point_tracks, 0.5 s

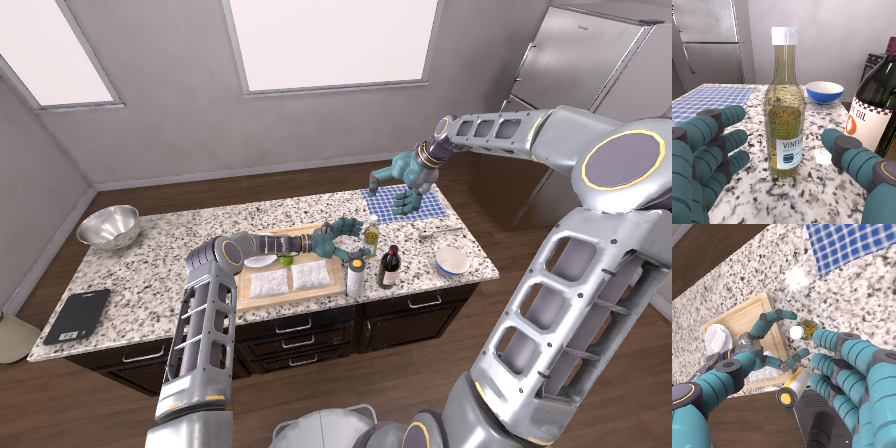R 190 -101 1001, -35 41 84, 90 38 20, 79, tips 0 -56 232, 37 52 234, 0 52 234, -37 52 234. L 112 74 1224, 96 -4 28, 23 70 -67, 106, tips 0 69 232, 37 -66 235, 0 -66 235, -37 -66 234. Camera 1973, 0 -69 -72
0: (404.0, 178.7, 0.900)
1: (374.2, 190.8, 0.991)
2: (397.1, 201.4, 1.011)
3: (0.000, -0.056, 0.232)
4: (0.037, 0.052, 0.234)
5: (0.000, 0.052, 0.234)
6: (-0.037, 0.052, 0.234)
10: (334.3, 240.7, 1.190)
11: (363.5, 249.7, 1.182)
12: (355.5, 229.3, 1.267)
13: (0.000, 0.069, 0.232)
14: (0.037, -0.066, 0.235)
15: (0.000, -0.066, 0.235)
16: (-0.037, -0.066, 0.234)

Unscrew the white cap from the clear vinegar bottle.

0: (386.4, 179.3, 0.952)
1: (368.2, 195.9, 1.056)
2: (385.2, 205.5, 1.042)
3: (0.000, -0.044, 0.232)
4: (0.037, 0.042, 0.234)
5: (0.000, 0.041, 0.234)
6: (-0.037, 0.041, 0.234)
10: (343.4, 244.3, 1.184)
11: (372.1, 247.5, 1.198)
12: (361.5, 231.5, 1.264)
13: (0.000, 0.059, 0.232)
14: (0.037, -0.052, 0.235)
15: (0.000, -0.052, 0.235)
16: (-0.037, -0.052, 0.234)
